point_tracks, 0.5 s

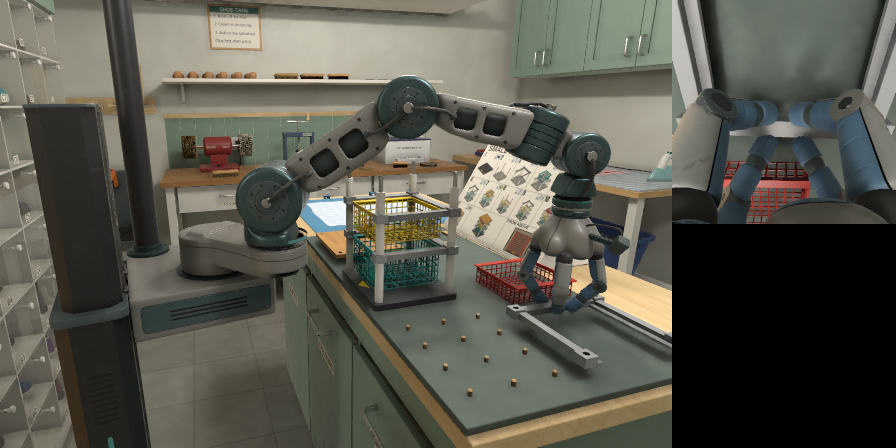R 394 137 780, 1 96 27, -90 -11 43, 26, tips 0 -21 155, 19 0 155, 0 24 154, -22 0 156. Base. Camera 391, -1 -96 -26
0: (566.1, 235.8, 0.748)
1: (571.7, 303.0, 0.770)
2: (543.0, 298.2, 0.790)
3: (0.000, -0.021, 0.155)
4: (0.019, 0.000, 0.155)
5: (0.000, 0.024, 0.154)
6: (-0.022, 0.000, 0.156)
base: (0.000, 0.000, 0.000)

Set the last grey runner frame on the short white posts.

0: (567.1, 229.3, 0.746)
1: (567.8, 296.2, 0.771)
2: (548.4, 293.0, 0.784)
3: (0.000, 0.000, 0.143)
4: (-0.010, -0.001, 0.137)
5: (-0.002, -0.004, 0.138)
6: (0.013, -0.001, 0.133)
